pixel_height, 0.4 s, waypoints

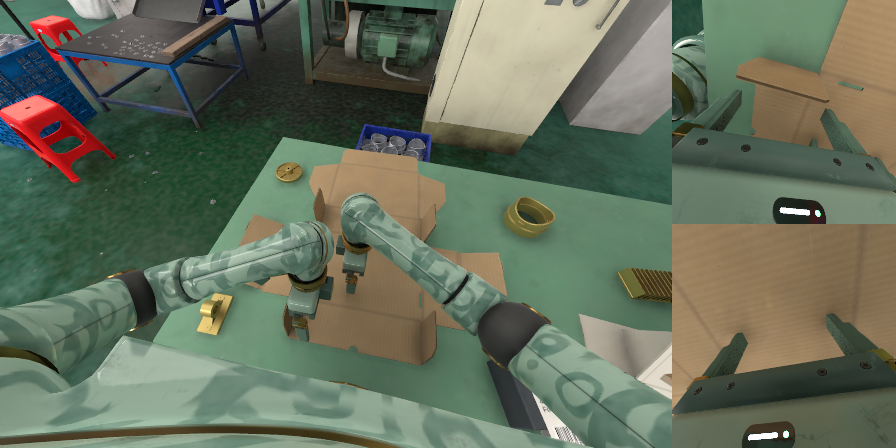R 47 585 285, 0 100 0, -19 0 -98, 110. L -52 554 172, -2 99 -16, 18 16 97, 110. Base. Head 11 54. Camera 608, 0 81 58, 100 0 0

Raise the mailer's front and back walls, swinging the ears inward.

R353268011500500500500 L292307048500500500500 B500500500
